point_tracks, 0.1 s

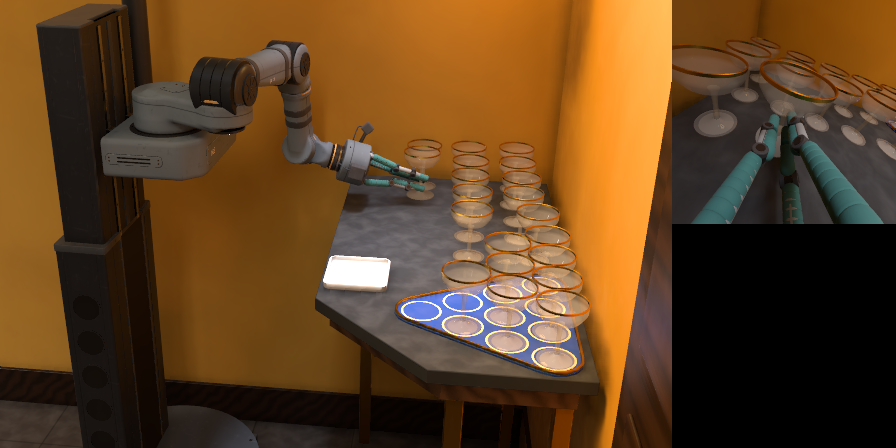R 203 -101 2077, 96 26 12, 25 -56 -79, 15. Base. Camera 801, 1 -91 -40
0: (372.1, 167.1, 2.063)
1: (417.5, 185.0, 2.091)
2: (422.3, 176.2, 2.063)
base: (0.000, 0.000, 0.000)

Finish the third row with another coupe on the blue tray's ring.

0: (370.8, 166.3, 2.022)
1: (417.9, 183.7, 2.046)
2: (421.8, 176.1, 2.022)
